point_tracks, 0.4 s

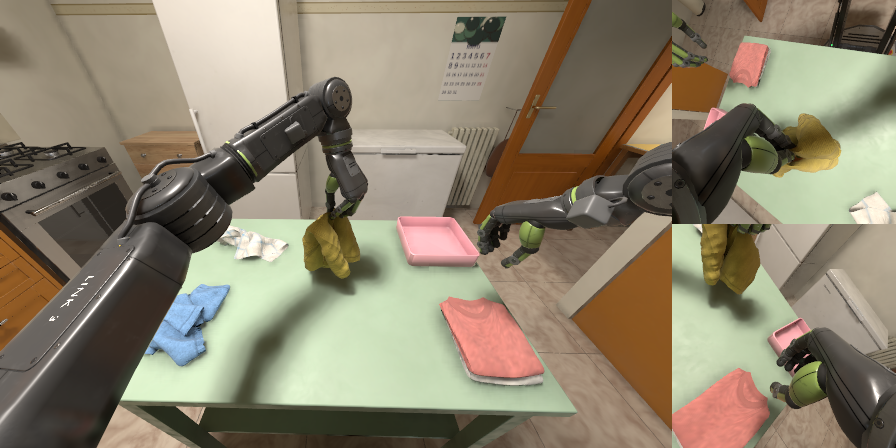R 303 57 421, 1 81 59, -42 -53 73, 24, tips 15 27 124, 21 66 126, 4 67 126, -13 67 121, -28 69 109. L -6 -27 510, -32 61 73, -74 -64 20, 0, tips 14 -40 125, 21 -51 126, 4 -50 125, -13 -48 122, -28 -49 109. Base. Camera 1307, 0 -81 -58
0: (528.3, 197.4, 0.350)
1: (507.7, 260.9, 0.405)
2: (485.4, 246.1, 0.437)
3: (0.015, 0.027, 0.124)
4: (0.021, 0.066, 0.126)
5: (0.004, 0.067, 0.126)
6: (-0.013, 0.067, 0.121)
7: (-0.028, 0.069, 0.109)
10: (352.2, 170.4, 0.423)
11: (329.1, 208.6, 0.512)
12: (335.6, 214.1, 0.508)
13: (0.014, -0.040, 0.125)
14: (0.021, -0.051, 0.126)
15: (0.004, -0.050, 0.125)
16: (-0.013, -0.048, 0.122)
17: (-0.028, -0.049, 0.109)
base: (0.000, 0.000, 0.000)

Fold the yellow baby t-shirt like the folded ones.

0: (528.3, 197.6, 0.351)
1: (507.9, 261.2, 0.405)
2: (485.4, 246.2, 0.438)
3: (0.015, 0.027, 0.125)
4: (0.022, 0.066, 0.125)
5: (0.004, 0.067, 0.125)
10: (348.4, 172.5, 0.417)
11: (330.5, 207.5, 0.516)
12: (335.3, 214.0, 0.509)
13: (0.021, -0.081, 0.100)
14: (0.018, -0.025, 0.113)
15: (0.005, -0.040, 0.120)
16: (-0.013, -0.047, 0.122)
17: (-0.027, -0.049, 0.109)
